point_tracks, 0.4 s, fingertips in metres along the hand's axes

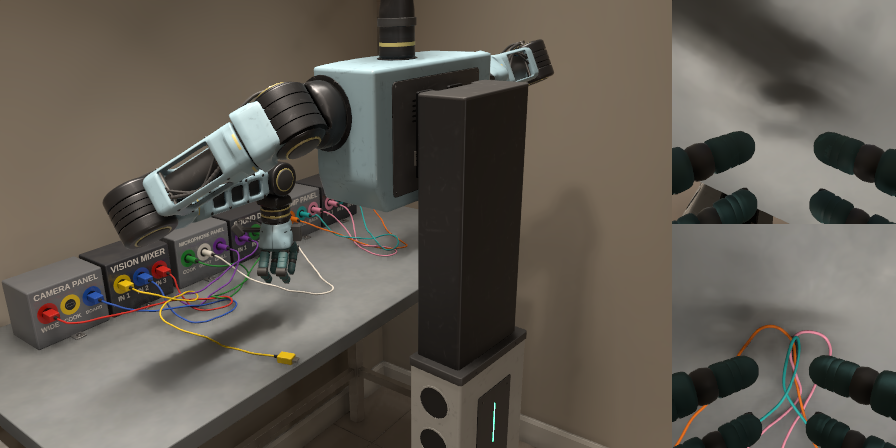R 178 -63 1665, 4 94 33, -50 30 -81, 24, tips 19 -20 109, 19 20 109, -19 20 109, -19 -20 109. L -113 118 1329, 4 94 33, 14 -33 93, 28, tips 19 22 109, 19 -22 109, -19 -23 109, -19 22 109. Base. Camera 641, -4 -94 -33
0: (404.6, 152.4, 1.626)
1: (408.2, 196.1, 1.683)
2: (401.1, 200.8, 1.647)
3 thumb: (0.019, -0.020, 0.109)
4 index: (0.019, 0.020, 0.109)
5 middle: (-0.019, 0.020, 0.109)
6 ring: (-0.019, -0.020, 0.109)
10: (275.5, 225.4, 1.290)
11: (282.2, 276.0, 1.352)
12: (276.9, 285.9, 1.307)
13 thumb: (0.019, 0.022, 0.109)
14 index: (0.019, -0.022, 0.109)
15 middle: (-0.019, -0.023, 0.109)
16 ring: (-0.019, 0.022, 0.109)
base: (0.000, 0.000, 0.000)

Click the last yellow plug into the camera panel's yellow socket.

0: (404.2, 152.4, 1.625)
1: (407.9, 196.1, 1.683)
2: (400.7, 200.8, 1.646)
10: (275.1, 225.6, 1.289)
11: (281.8, 276.2, 1.351)
12: (276.5, 286.0, 1.306)
15 middle: (-0.019, -0.022, 0.109)
base: (-0.068, 0.087, -0.122)
